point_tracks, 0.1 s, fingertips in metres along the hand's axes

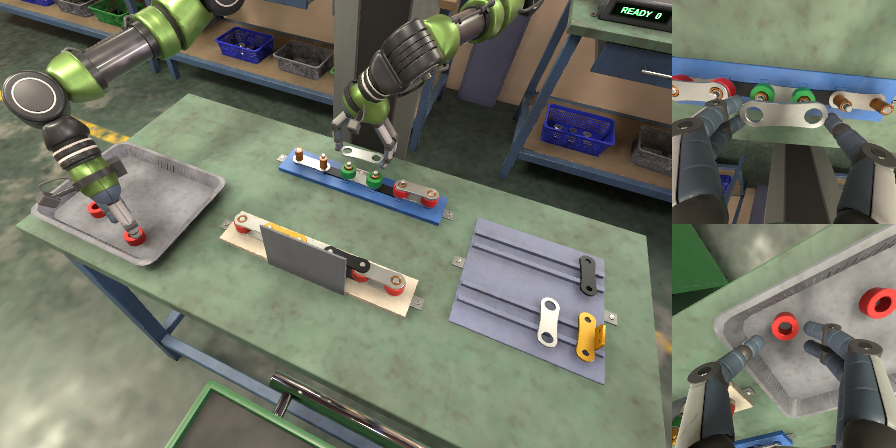R -396 -3 682, -2 62 78, -71 -56 43, 43, tips 0 -31 145, 12 30 147, -12 30 146. L 55 -151 760, 0 63 78, -91 -33 26, 86, tips 0 53 145, 12 -51 146, -12 -51 146. Base. Camera 1439, 2 -62 -78
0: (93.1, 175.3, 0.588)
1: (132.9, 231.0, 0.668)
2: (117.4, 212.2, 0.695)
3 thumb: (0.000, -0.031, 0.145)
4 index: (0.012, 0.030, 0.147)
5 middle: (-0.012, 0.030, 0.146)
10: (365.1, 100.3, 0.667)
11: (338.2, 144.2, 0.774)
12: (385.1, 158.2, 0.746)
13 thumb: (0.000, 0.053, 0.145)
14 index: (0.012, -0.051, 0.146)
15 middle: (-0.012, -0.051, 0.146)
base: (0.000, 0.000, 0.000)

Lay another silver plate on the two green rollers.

0: (94.8, 177.8, 0.592)
1: (134.0, 232.8, 0.673)
2: (118.6, 214.1, 0.699)
4 index: (0.012, 0.030, 0.146)
5 middle: (-0.012, 0.029, 0.146)
10: (365.5, 102.0, 0.669)
11: (342.0, 146.3, 0.775)
12: (381.9, 158.7, 0.751)
13 thumb: (0.000, 0.043, 0.145)
14 index: (0.012, -0.042, 0.147)
15 middle: (-0.012, -0.042, 0.147)
